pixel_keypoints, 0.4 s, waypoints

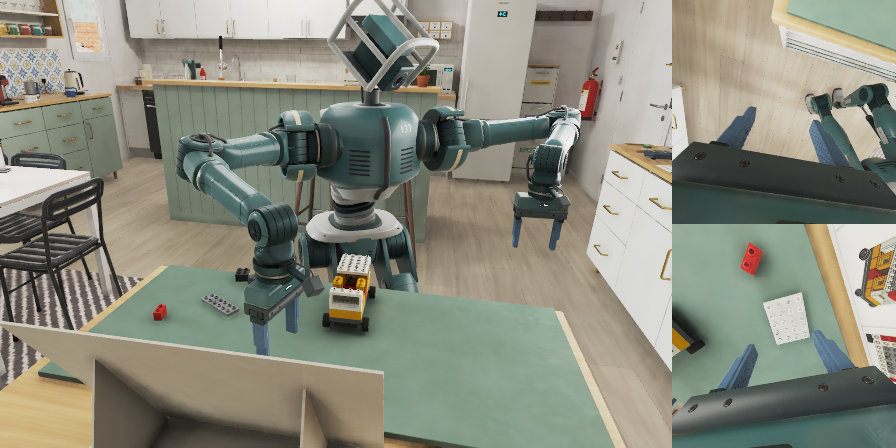R -99 196 769, -1 93 36, -45 32 -83, 78. L 481 47 1098, 0 93 37, -99 -7 16, 75. Base. Camera 546, 1 -93 -36

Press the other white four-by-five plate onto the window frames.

R437607506454676505424724503 L704457500 B500500500
